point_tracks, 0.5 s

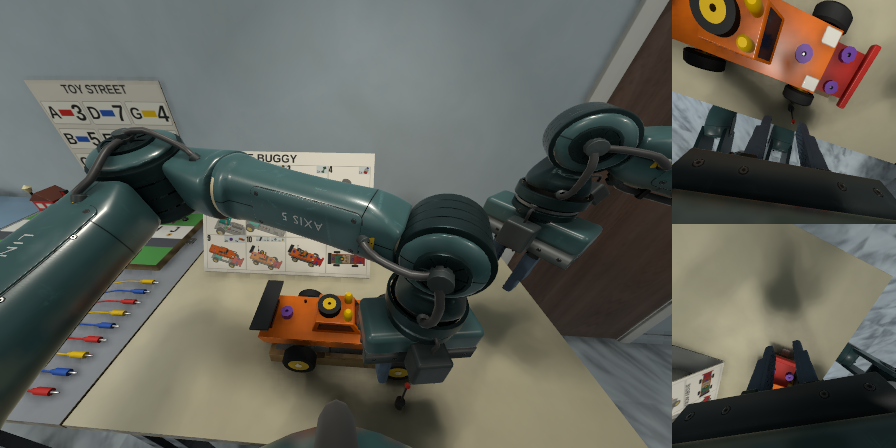R 258 80 354, 0 81 58, 52 50 -70, 25. L 81 186 287, 0 82 57, 100 -4 5, 35. Base. Head 0 35. Camera 431, 0 -82 -57
0: (539.3, 209.1, 0.284)
1: (484.7, 264.7, 0.369)
2: (513.9, 283.5, 0.338)
10: (418.1, 312.5, 0.219)
11: (419.4, 366.6, 0.289)
12: (377.2, 369.7, 0.286)
base: (0.000, 0.000, 0.000)
head: (0.001, 0.610)

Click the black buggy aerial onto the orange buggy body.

0: (539.0, 209.1, 0.284)
1: (484.6, 264.7, 0.369)
2: (513.9, 283.5, 0.338)
base: (0.001, 0.000, -0.073)
head: (0.004, 0.610)
